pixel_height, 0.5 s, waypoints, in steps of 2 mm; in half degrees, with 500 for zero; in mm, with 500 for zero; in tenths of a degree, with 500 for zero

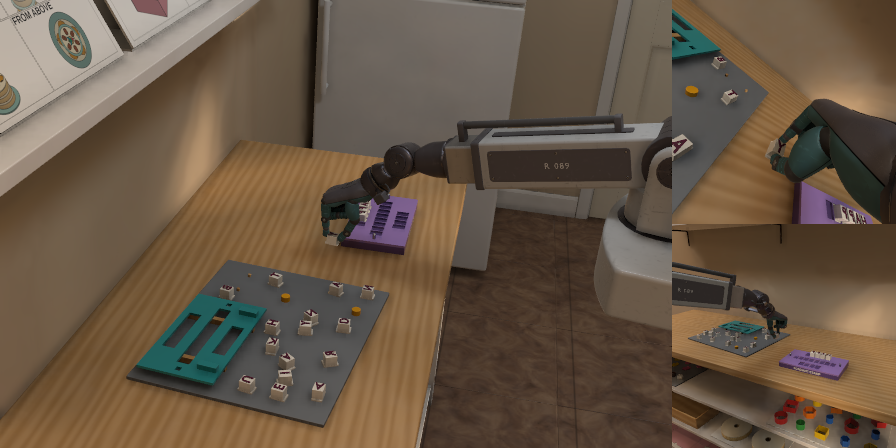R 39 868 1644, -12 99 3, -95 -12 30, 2, tips 15 30 122, 16 63 122, 7 32 71, -8 29 65, -17 31 57. Base. Camera 1753, 2 46 89, 100 -5 0

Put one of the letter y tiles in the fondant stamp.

R352210442501491500498t501510497i501494499m500500499r500500499l501500501
